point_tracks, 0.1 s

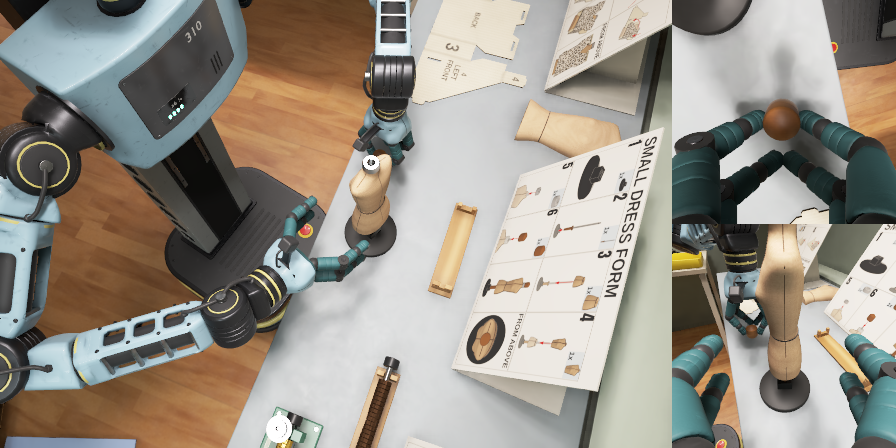R -4 12 847, 67 -54 51, 73 62 -30, 98, tips 19 -57 131, 19 57 131, -19 58 131, -19 -57 131. L 98 -149 1034, 3 40 92, -75 -60 29, 22, tips 19 18 131, 19 -21 131, -19 -8 128, -19 6 127. Base. Camera 961, -6 -39 -92
0: (279.6, 273.8, 0.786)
1: (307.0, 208.2, 0.864)
2: (359.6, 253.0, 0.829)
3: (0.019, -0.057, 0.131)
4: (0.019, 0.057, 0.131)
5: (-0.019, 0.058, 0.131)
6: (-0.019, -0.057, 0.131)
10: (387.8, 112.8, 0.924)
11: (376.1, 142.7, 1.040)
12: (392.5, 154.4, 1.028)
13: (0.019, 0.018, 0.131)
14: (0.019, -0.021, 0.131)
15: (-0.019, -0.008, 0.128)
16: (-0.019, 0.006, 0.127)
base: (0.000, 0.000, 0.000)

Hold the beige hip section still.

0: (279.5, 273.7, 0.786)
1: (306.9, 208.0, 0.864)
2: (359.6, 253.0, 0.829)
5: (-0.019, 0.057, 0.132)
6: (-0.019, -0.058, 0.131)
10: (387.1, 88.2, 0.885)
11: (370.9, 128.4, 0.993)
12: (383.8, 134.0, 0.989)
13: (0.019, 0.007, 0.127)
14: (0.019, -0.004, 0.126)
15: (-0.019, -0.006, 0.127)
16: (-0.019, 0.005, 0.127)
